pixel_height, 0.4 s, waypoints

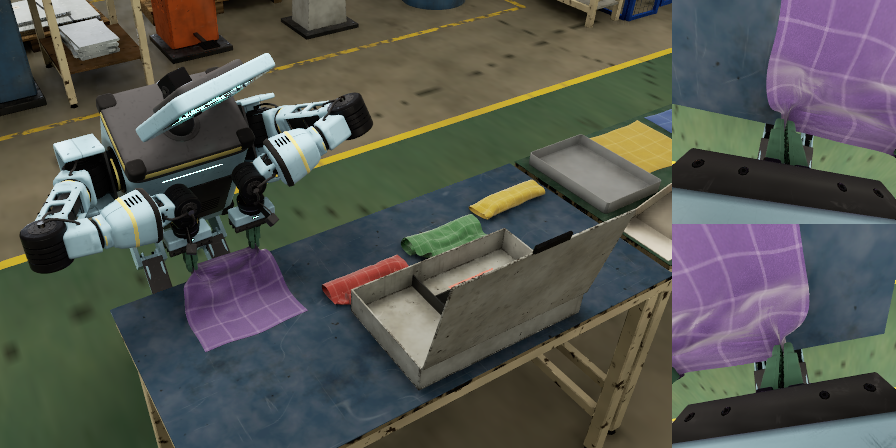R -378 1165 1360, -3 100 7, -85 1 -52, 3. L -228 1166 1454, -3 100 7, -86 1 -51, 3. Base. Camera 1272, -1 61 80, 100 1 0

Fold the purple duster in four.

R196272116512500508502 L259248115513499508497 B500500500
